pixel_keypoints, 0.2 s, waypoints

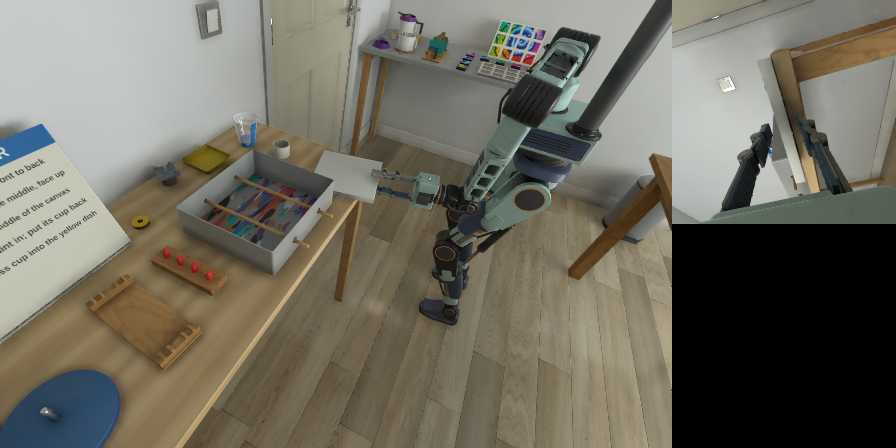R 128 -133 1050, -97 -21 8, -10 71 70, 45. Base. Camera 641, 9 -71 -70

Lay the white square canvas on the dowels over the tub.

R577447500540430514539440487 B500500500
